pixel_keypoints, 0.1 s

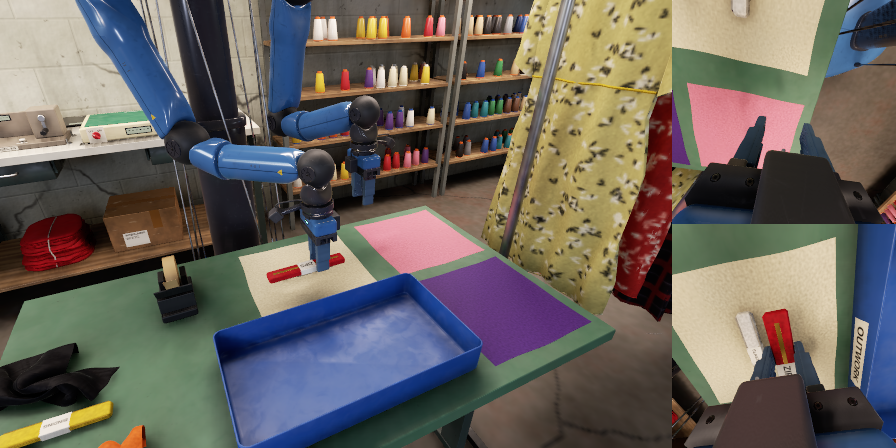R -38 84 843, 1 87 49, 42 44 -79, 29. L 72 -77 1006, 1 87 49, -42 -44 79, 50. Base. Camera 548, -1 -87 -49

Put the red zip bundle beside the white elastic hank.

R483488518482549513489564520 L526393500 B500500500
